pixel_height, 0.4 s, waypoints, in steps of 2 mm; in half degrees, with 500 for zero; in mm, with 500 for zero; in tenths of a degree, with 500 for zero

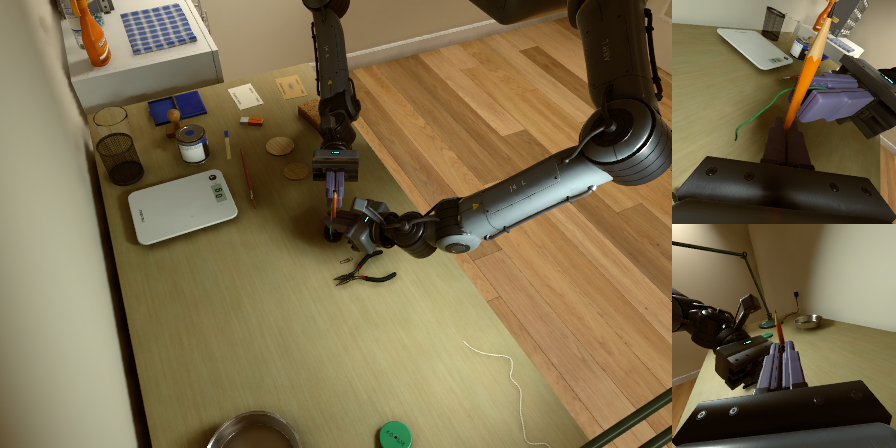R -5 727 705, -2 0 -100, -100 0 2, 6. L -8 791 708, -72 42 56, 52 -21 83, 6. Base. Camera 1611, 0 75 66, 100 0 0

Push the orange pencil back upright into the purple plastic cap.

R334198442500500500501 L332218410499500500498 B500500500
